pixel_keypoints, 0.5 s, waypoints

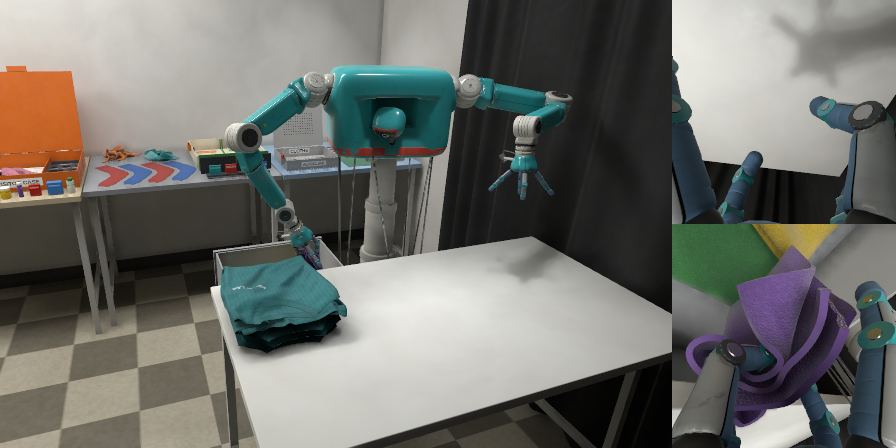R -86 116 1808, 42 75 51, 83 -55 12, 5, tips 0 -10 120, 76 0 122, 0 8 119, -83 0 119. L 603 -99 1608, 1 96 27, 24 -26 93, 60, tips 0 37 123, 96 0 109, 0 -37 123, -90 0 114. Base. Camera 1615, 3 -92 -39

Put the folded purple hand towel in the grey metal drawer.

R435545496455576498458573496t500516489i500500500m500477483r498500498 L686398500682449503684458497t500500500i500500500m500500500r496500496 B500500500
